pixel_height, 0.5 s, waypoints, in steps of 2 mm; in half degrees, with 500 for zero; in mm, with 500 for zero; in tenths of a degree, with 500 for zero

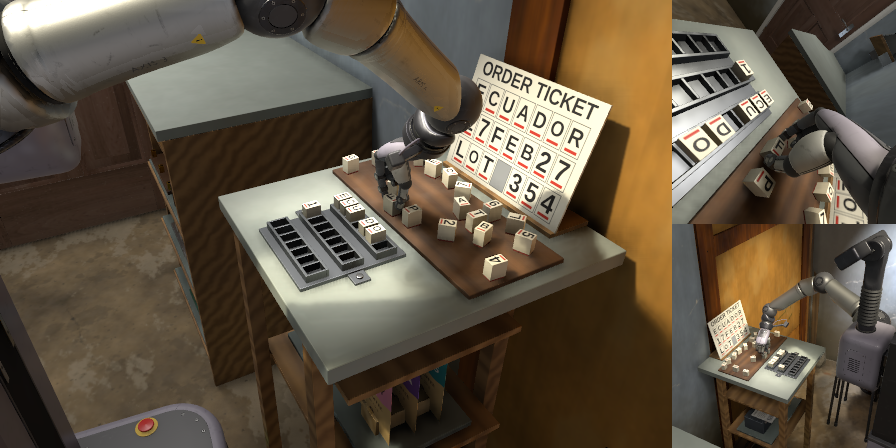R 75 426 706, 0 100 0, -52 0 85, 11, tips 13 22 105, 13 55 105, 6 37 62, -8 34 55. Base. Camera 1261, -1 55 83, 100 2 0

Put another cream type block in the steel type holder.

R387174438500513500489t500507498i500494499m500500495r500500496 B500500500
